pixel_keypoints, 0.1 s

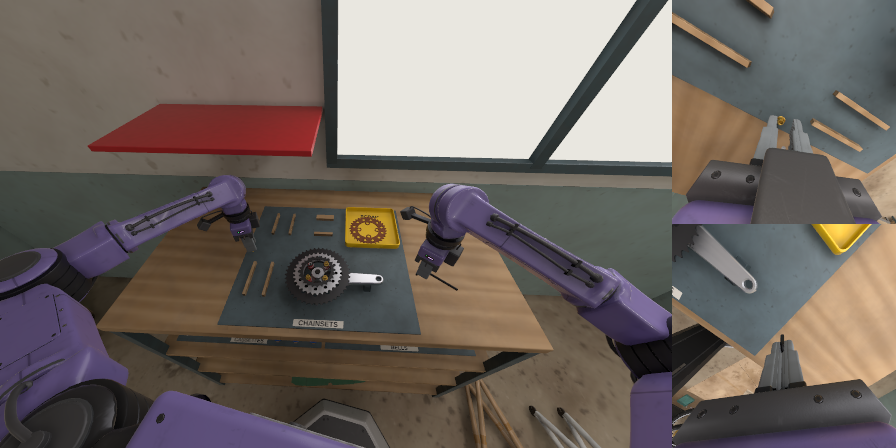R 218 115 550, 0 70 72, 64 -56 54, 4. L -269 64 708, 0 70 71, 31 68 -67, 21. Base. Head 13 46. Camera 599, 0 -70 -72

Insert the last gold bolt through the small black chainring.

R603521500586572504588565496 L403490509416537510413523507 B500500500 E500500
